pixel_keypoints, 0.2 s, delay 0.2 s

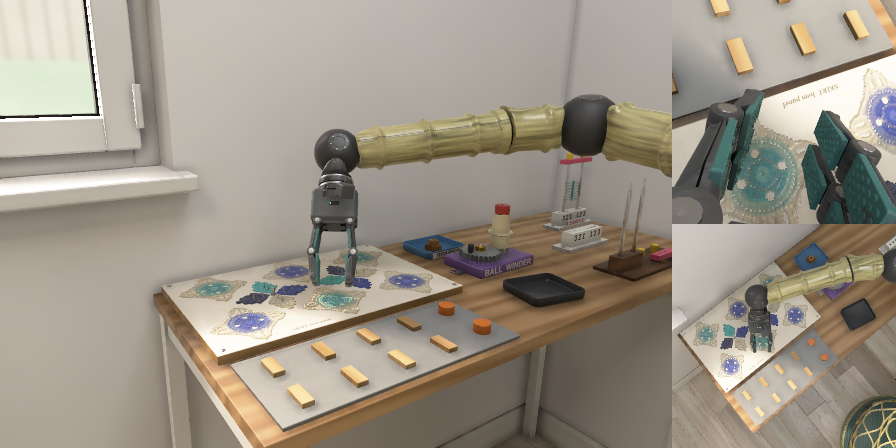R -6 84 862, -4 94 -34, -100 -2 6, 44. Base. Camera 390, 0 -96 -27

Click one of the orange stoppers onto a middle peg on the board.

R531474495535574487500566508 B500500500
